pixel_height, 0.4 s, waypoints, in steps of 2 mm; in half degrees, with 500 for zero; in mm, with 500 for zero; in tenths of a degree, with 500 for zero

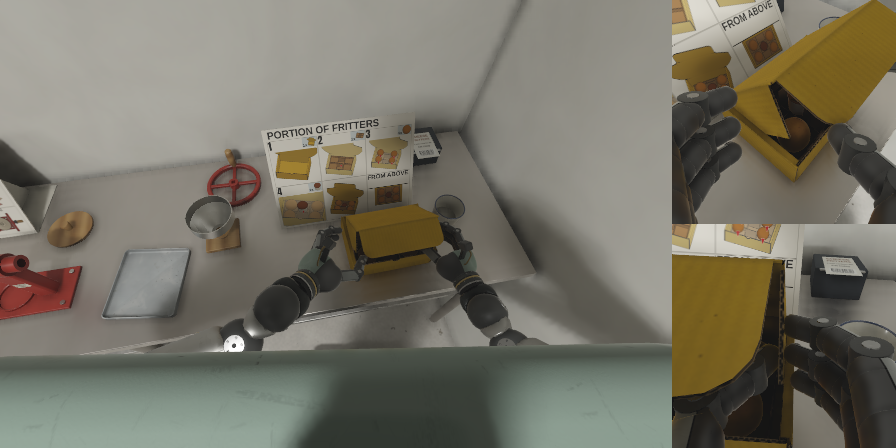R 260 672 371, -24 22 94, 96 -11 27, 0, tips 0 -11 145, 23 8 146, 0 7 147, -23 11 145. L 26 606 291, 54 47 70, 77 6 -64, 63, tips 0 41 145, 23 -41 147, 0 -39 147, -23 -39 147. Base. Camera 1615, 0 86 51, 100 0 0

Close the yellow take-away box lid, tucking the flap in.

R434232471500500500499t500503498i500492497m500499500r500500500 L365232517484524515504t500501500i500499500m500498500r500498500 B500500500
